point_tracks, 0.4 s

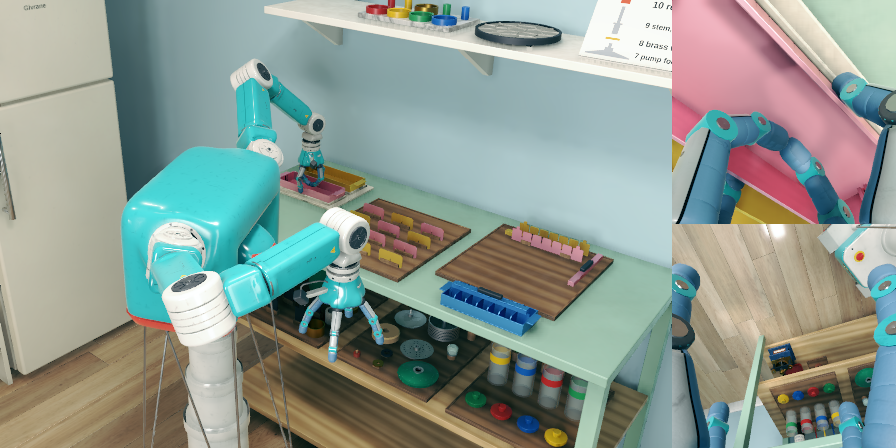R 9 203 1398, -2 90 44, 21 -43 88, 126, tips 0 -73 123, 72 0 123, 0 72 123, -72 0 123. L -83 -126 2449, -3 90 43, -62 33 -71, 81, tips 0 48 123, 6 0 113, 0 -46 123, -6 0 113. Base. Camera 1006, 2 -90 -44
0: (341.6, 276.4, 1.344)
1: (331.5, 355.1, 1.334)
2: (347.9, 311.3, 1.462)
3: (0.000, -0.073, 0.123)
4: (0.072, 0.000, 0.123)
5: (0.000, 0.072, 0.123)
6: (-0.072, 0.000, 0.123)
10: (310.1, 149.5, 2.397)
11: (299.6, 188.8, 2.413)
12: (319.5, 179.9, 2.485)
13: (0.000, 0.048, 0.123)
14: (0.006, 0.000, 0.113)
15: (0.000, -0.046, 0.123)
16: (-0.006, 0.000, 0.113)
base: (0.000, 0.000, 0.000)

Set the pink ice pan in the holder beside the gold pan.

0: (341.7, 276.4, 1.344)
1: (331.5, 355.1, 1.334)
2: (348.0, 311.2, 1.462)
10: (310.2, 149.6, 2.398)
11: (297.3, 190.0, 2.405)
12: (321.9, 179.0, 2.494)
13: (0.000, 0.062, 0.123)
14: (0.041, 0.000, 0.122)
15: (0.000, -0.059, 0.123)
16: (-0.041, 0.000, 0.122)
base: (0.000, 0.000, 0.001)
